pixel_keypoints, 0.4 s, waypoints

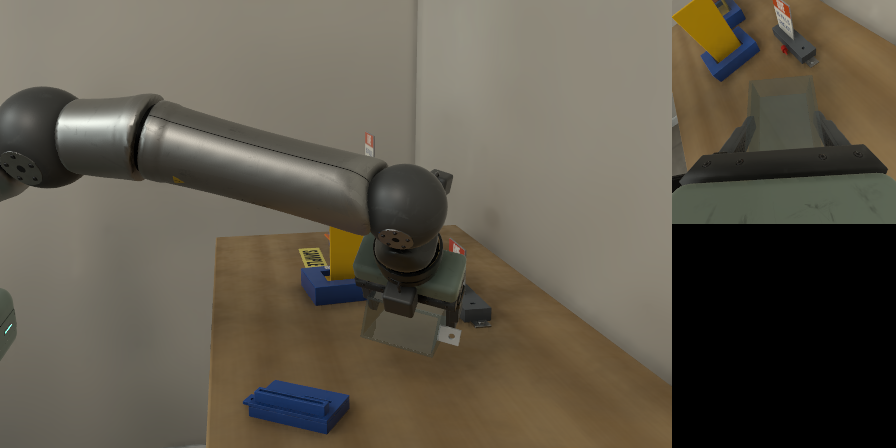R 91 100 811, 13 52 84, 93 23 -28, 84. Camera 371, -1 -97 -24

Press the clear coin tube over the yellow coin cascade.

R559440569536482569578562554
